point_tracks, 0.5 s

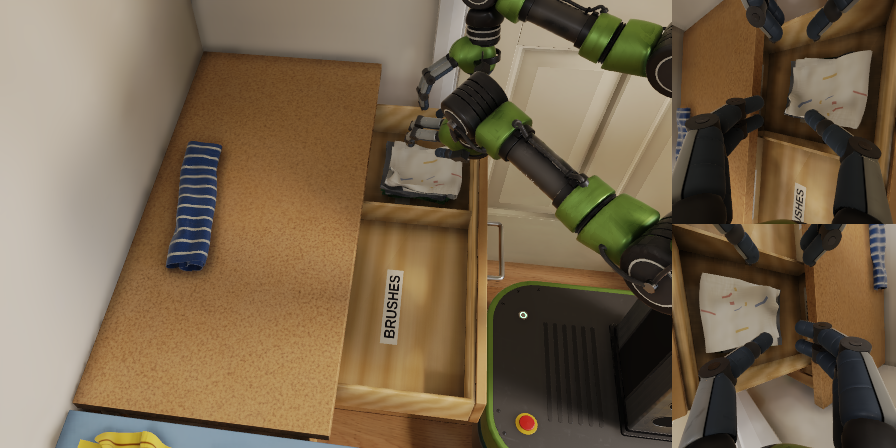R 186 -224 1229, -57 70 43, -82 -42 -40, 24, tips 0 -21 146, 12 20 147, -12 20 146. L 167 -144 1174, -42 0 91, 83 41 38, 45, tips 0 32 145, 12 -30 147, -12 -30 147. Base. Camera 1697, -3 -57 -82
0: (474.9, 53.3, 1.178)
1: (441.9, 110.5, 1.238)
2: (424.3, 99.1, 1.220)
3: (0.000, -0.021, 0.146)
4: (0.012, 0.020, 0.147)
5: (-0.012, 0.020, 0.146)
10: (467.1, 135.5, 1.065)
11: (440.8, 151.5, 1.186)
12: (413.2, 135.2, 1.162)
13: (0.000, 0.032, 0.145)
14: (0.012, -0.030, 0.147)
15: (-0.012, -0.030, 0.147)
base: (0.000, 0.000, 0.000)

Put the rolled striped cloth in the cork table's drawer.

0: (485.5, 50.5, 1.144)
1: (445.1, 104.5, 1.209)
2: (428.6, 91.6, 1.189)
3: (0.000, -0.022, 0.146)
4: (0.012, 0.021, 0.147)
10: (431.2, 157.2, 0.995)
11: (422.9, 180.7, 1.125)
12: (367.6, 155.4, 1.089)
13: (0.000, 0.055, 0.145)
14: (0.012, -0.053, 0.147)
15: (-0.012, -0.054, 0.147)
